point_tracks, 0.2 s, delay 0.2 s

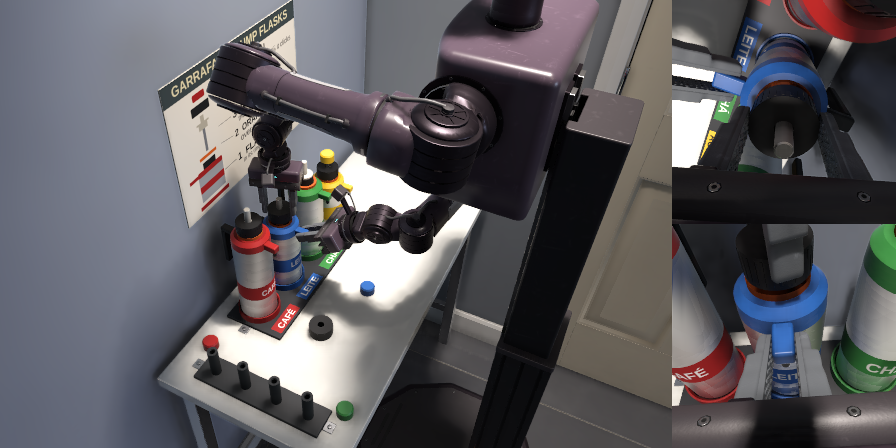R -71 22 1369, -78 10 61, 44 -60 67, 17. L -127 -36 1350, 1 74 67, -99 -10 12, 53. Base. Camera 1111, 0 -74 -67
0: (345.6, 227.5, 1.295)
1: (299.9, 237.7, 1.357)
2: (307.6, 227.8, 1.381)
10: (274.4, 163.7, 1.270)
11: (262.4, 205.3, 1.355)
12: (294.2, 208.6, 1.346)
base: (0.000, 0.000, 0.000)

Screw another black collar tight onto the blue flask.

0: (345.9, 227.5, 1.296)
1: (301.8, 235.3, 1.362)
2: (306.0, 229.9, 1.376)
10: (273.6, 164.8, 1.272)
11: (270.7, 200.0, 1.373)
12: (284.0, 215.6, 1.333)
